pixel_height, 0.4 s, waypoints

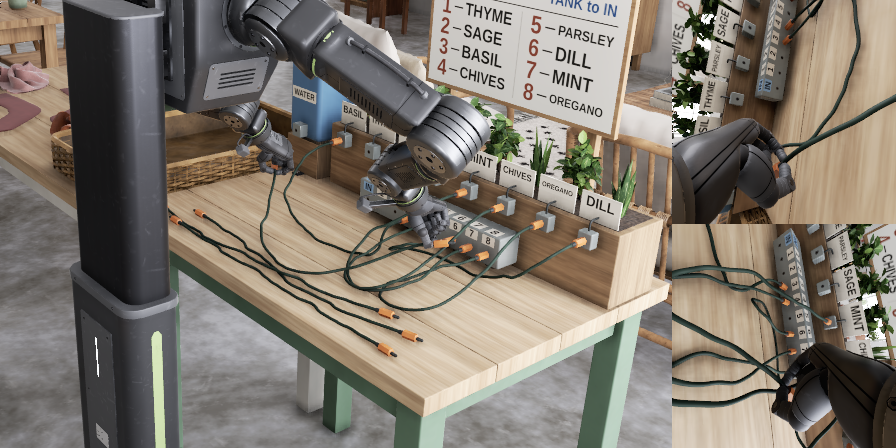R 211 738 1622, 39 90 -21, 32 8 94, 0, tips 15 33 90, 15 47 92, 5 38 52, -9 36 47, -18 35 43. L -108 739 1987, -16 89 42, -98 -8 -20, 0, tips 13 -32 90, 16 -47 91, 5 -38 53, -8 -36 47, -18 -35 43. Base. Camera 826, 2 39 92, 100 -4 0

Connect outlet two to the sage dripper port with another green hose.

R428222107494465502500t504521485i505479484m500500500r500500500l501499501 L302178089499536507500t505479485i505520484m500500500r499501500l501501501 B500500500
